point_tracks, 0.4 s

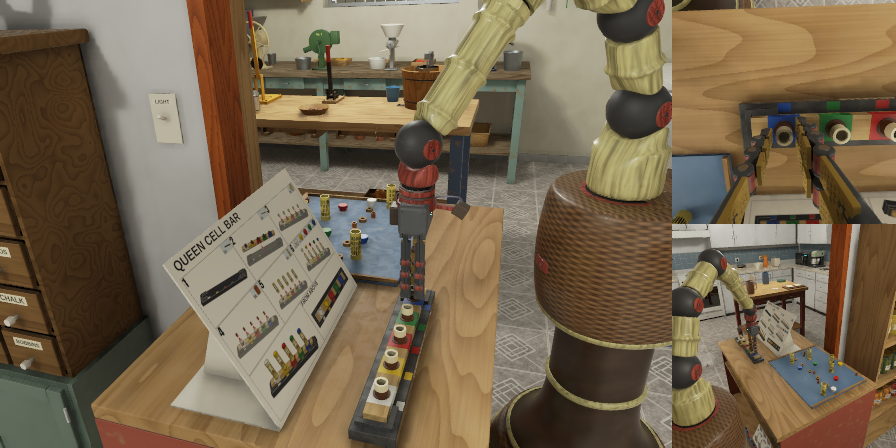R 152 116 992, 4 91 42, -30 41 -86, 28. Base. Camera 595, -4 -91 -42
0: (415.0, 226.5, 0.943)
1: (415.3, 276.3, 1.013)
2: (411.2, 288.8, 0.972)
base: (0.000, 0.000, 0.000)

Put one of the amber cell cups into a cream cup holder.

0: (412.8, 210.6, 0.951)
1: (413.6, 261.0, 1.021)
2: (409.0, 272.8, 0.980)
